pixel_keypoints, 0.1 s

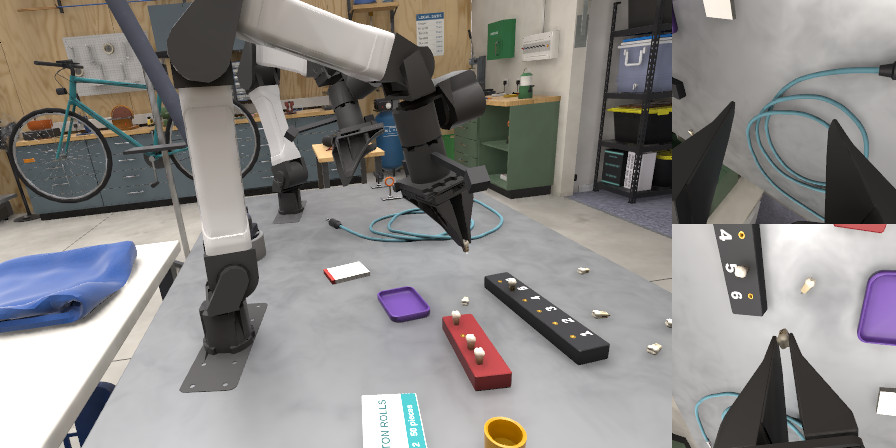R 182 19 595, 32 87 38, -88 43 -23, 10. L 21 -99 873, 28 95 -12, -6 14 99, 75. Camera 326, -9 -94 -32

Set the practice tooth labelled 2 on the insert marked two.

R643408440662530438647540438 L487348508506433505507416505
